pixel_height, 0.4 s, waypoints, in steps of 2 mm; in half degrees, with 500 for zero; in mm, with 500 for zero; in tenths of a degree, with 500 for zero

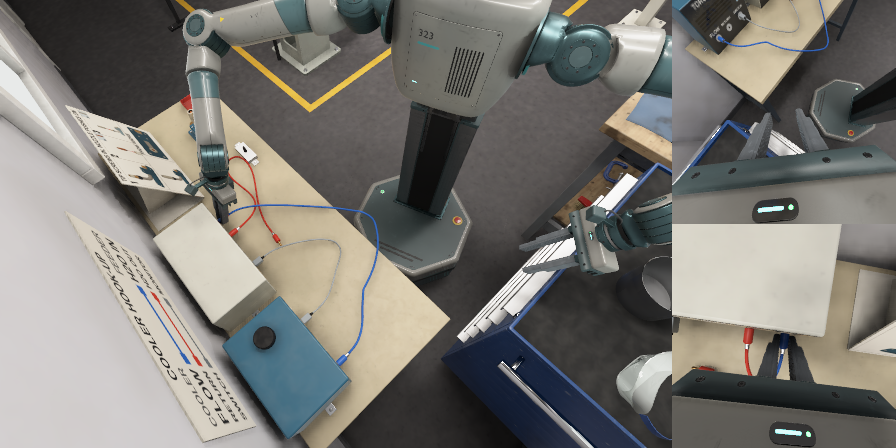R -448 998 518, -23 95 -21, -67 0 74, 16. L 393 813 286, -54 84 5, 9 0 100, 45. Base. Camera 1862, -7 90 43, 100 7 0

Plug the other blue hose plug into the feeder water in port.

R222216432498500502484 L526258524 B501500501
